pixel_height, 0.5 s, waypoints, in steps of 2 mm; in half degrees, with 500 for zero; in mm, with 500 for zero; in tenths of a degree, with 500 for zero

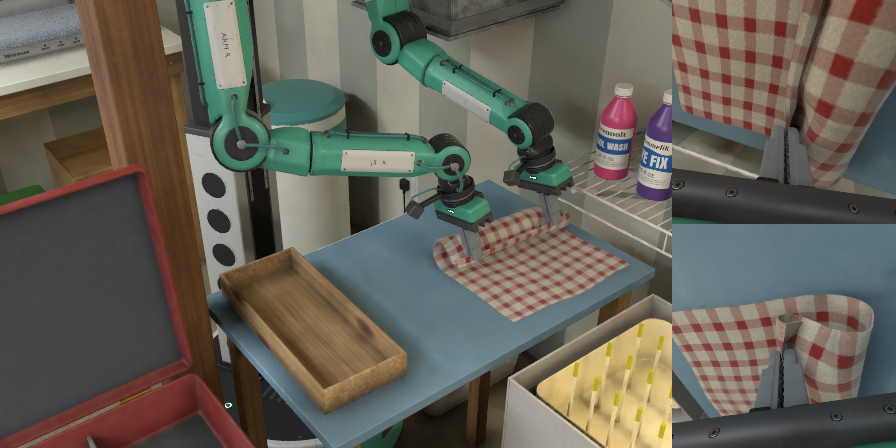R 226 843 1227, 27 96 -6, -53 20 83, 2. L 405 844 1339, 29 95 -11, -52 25 81, 2. Base. Camera 1690, -2 53 85, 100 5 0

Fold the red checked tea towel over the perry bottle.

R473253422500500500503 L553218422500500500503 B500500500
